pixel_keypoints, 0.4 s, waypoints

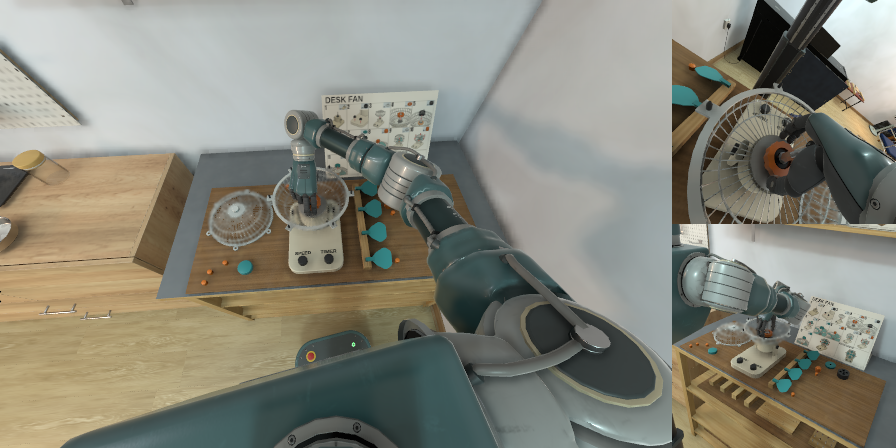R -73 -72 703, 1 48 87, -2 87 -48, 61, tips 15 9 124, 24 85 126, 6 85 126, -10 40 66, -22 39 59. Base. Head -14 60. Camera 727, 0 -49 -87

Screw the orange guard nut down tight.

R470426498476451495475479502t500505500i500496500m500494500r500500500l500500500 B500500500
